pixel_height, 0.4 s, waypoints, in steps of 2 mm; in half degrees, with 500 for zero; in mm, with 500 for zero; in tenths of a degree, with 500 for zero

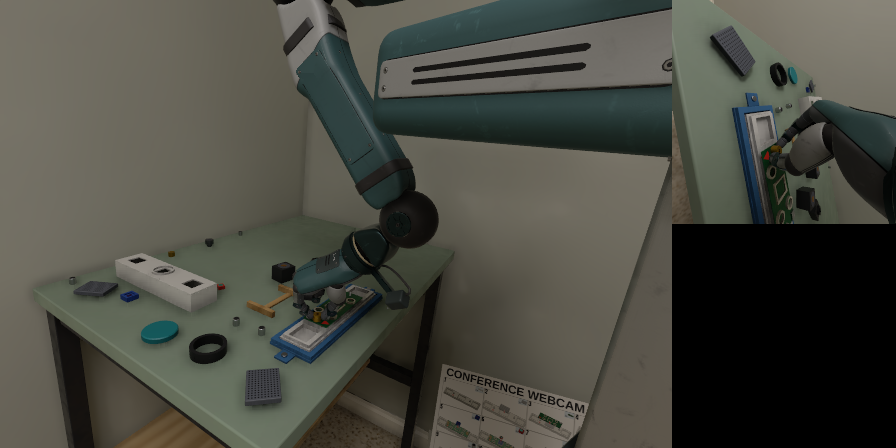R -9 296 509, 1 90 43, -100 -1 4, 3, tips 15 33 124, 16 58 124, 6 44 72. Base. Camera 1133, 2 26 96, 100 -8 0

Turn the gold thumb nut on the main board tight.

R316311419442583526497t502511497i501494498m500500496 B500500500
